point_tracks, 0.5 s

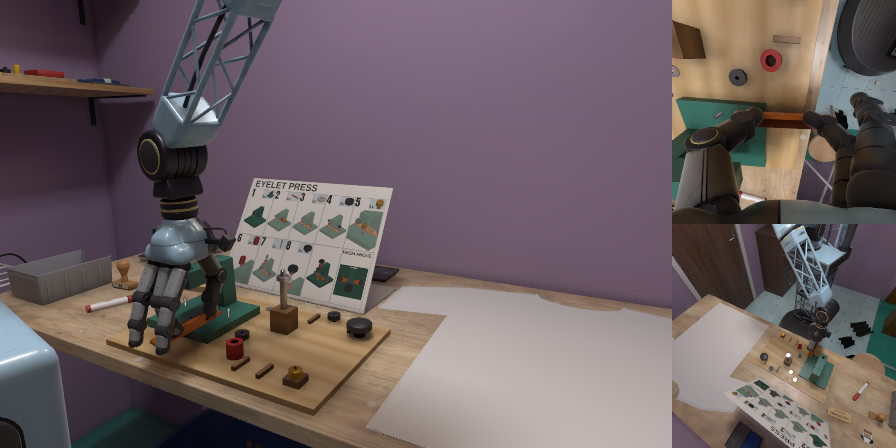R -249 158 787, 5 97 22, -45 22 -86, 54, tips 0 -40 176, 30 95 176, 0 36 178, -30 95 176. Base. Camera 405, 0 -98 -21
0: (183.7, 247.5, 0.761)
1: (206.8, 305.8, 0.819)
2: (176.0, 322.3, 0.756)
3: (0.000, -0.040, 0.176)
4: (0.030, 0.095, 0.176)
5: (0.000, 0.036, 0.178)
6: (-0.030, 0.095, 0.176)
base: (0.000, 0.000, 0.000)

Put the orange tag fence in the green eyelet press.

0: (174.1, 242.4, 0.802)
1: (191.0, 306.7, 0.827)
2: (156.7, 310.0, 0.800)
3: (0.000, -0.021, 0.171)
4: (0.030, 0.095, 0.177)
5: (0.000, 0.006, 0.168)
6: (-0.030, 0.095, 0.177)
